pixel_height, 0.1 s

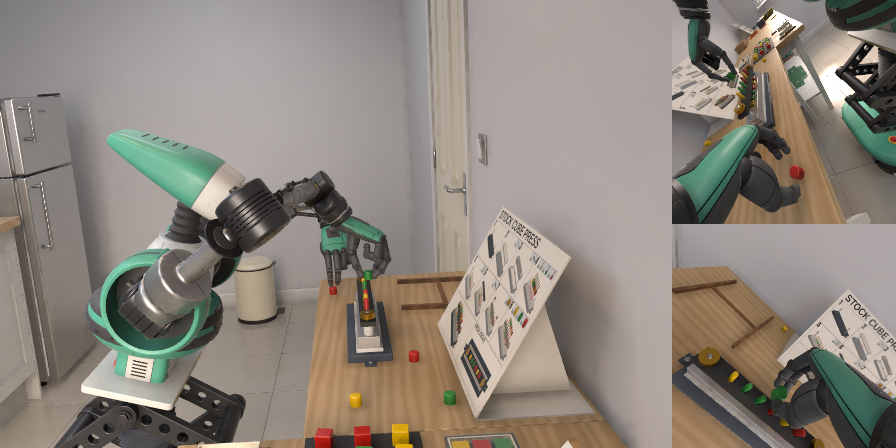R 45 406 1378, 0 100 -1, 99 0 12, 14, tips 15 30 124, 24 59 126, 6 59 125, -10 42 57, -22 42 51. L -44 499 1664, 0 100 0, -17 0 99, 44, tips 15 -17 124, 24 -76 126, 6 -76 125, -10 -40 66, -21 -39 60. Base. Camera 544, -1 21 98, 100 7 0

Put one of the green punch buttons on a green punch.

R363267139501492500486t501509498i499496499m500497498r500501499l500500500 L331277045500500500499t500500500i500500500m500501500l500500500 B500500500
